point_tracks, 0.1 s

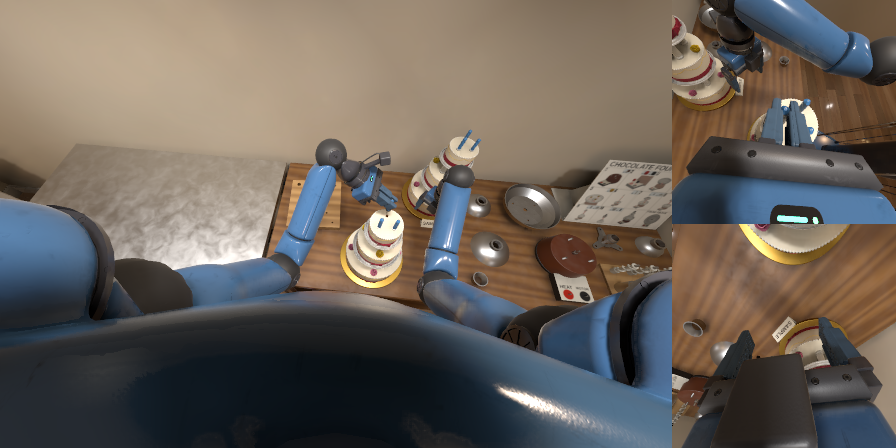R 349 -35 838, 0 43 90, -68 -66 31, 94. L 156 -61 640, 75 46 47, -27 87 -42, 11. Base. Camera 979, 0 -43 -90
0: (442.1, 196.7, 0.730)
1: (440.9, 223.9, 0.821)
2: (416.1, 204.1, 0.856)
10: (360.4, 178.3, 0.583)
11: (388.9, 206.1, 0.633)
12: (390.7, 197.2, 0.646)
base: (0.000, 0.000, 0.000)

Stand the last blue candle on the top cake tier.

0: (441.9, 196.6, 0.730)
1: (440.7, 223.8, 0.821)
2: (416.0, 204.1, 0.856)
10: (360.8, 179.5, 0.587)
11: (389.5, 206.5, 0.636)
12: (391.1, 198.6, 0.647)
